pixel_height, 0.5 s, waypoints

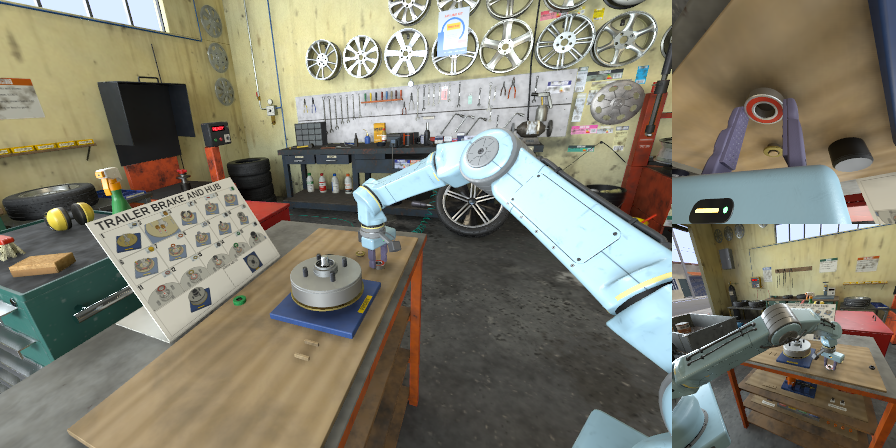R 77 419 770, 0 100 0, -74 0 -67, 38. Base. Camera 451, -3 36 93, 100 8 0

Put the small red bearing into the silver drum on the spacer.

R369246088500500499490 B500501500
